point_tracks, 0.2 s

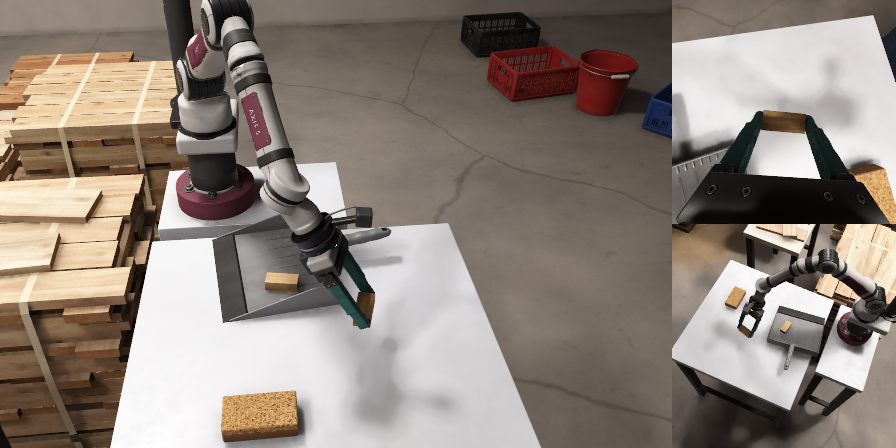R 46 132 1024, 49 74 45, -17 59 -79, 59. Camera 801, 0 -80 -60
0: (326.5, 250.9, 0.969)
1: (366.6, 288.4, 1.055)
2: (360.1, 322.3, 0.993)

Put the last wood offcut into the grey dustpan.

0: (307.9, 230.3, 0.997)
1: (345.8, 266.9, 1.086)
2: (344.4, 295.0, 1.031)
